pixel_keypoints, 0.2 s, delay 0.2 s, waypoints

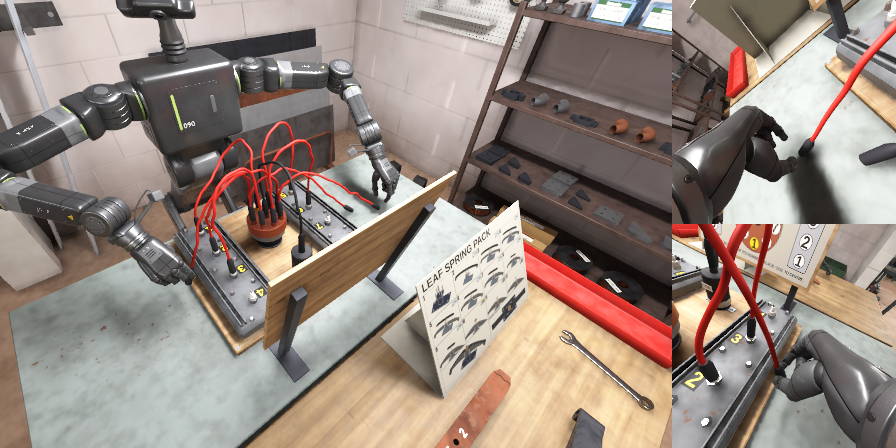R -374 124 814, 20 52 83, 74 48 -47, 2, tips 15 34 124, 16 58 125, 6 44 66, -10 41 58, -21 41 53. L 162 -100 1145, -5 74 68, -68 -52 51, 16, tips 15 -25 124, 16 -70 126, 7 -43 74, -9 -40 66, -21 -39 60. Base. Camera 764, 5 -73 -68

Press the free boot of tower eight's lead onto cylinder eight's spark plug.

R322540500352569498355573503t505534483i507466481m500501497r500500499l500501499 L549414500541454497547460502t500500500i500500500m500500500r500500500l500500500 B499500500
